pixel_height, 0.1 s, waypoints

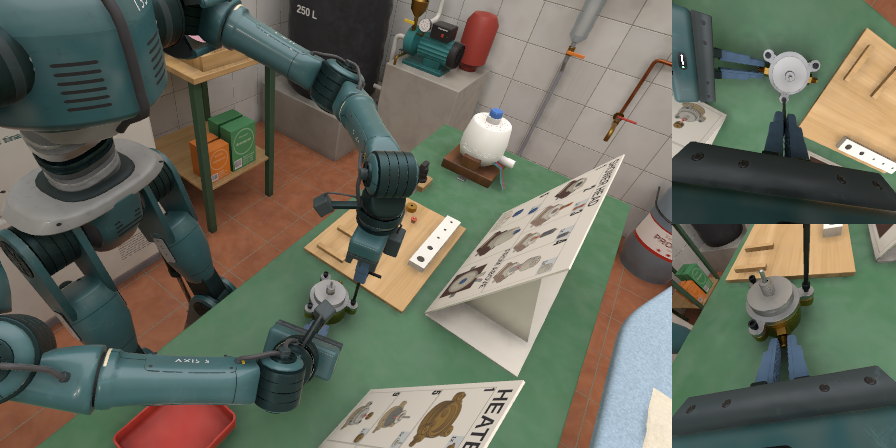R 43 634 398, 27 60 75, 94 0 -34, 11. L 107 522 442, -2 100 0, 37 0 93, 4. Base. Camera 652, 8 68 73, 99 -12 0

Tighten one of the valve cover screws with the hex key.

R317329018499501500489 L359272129499512497496 B500499500
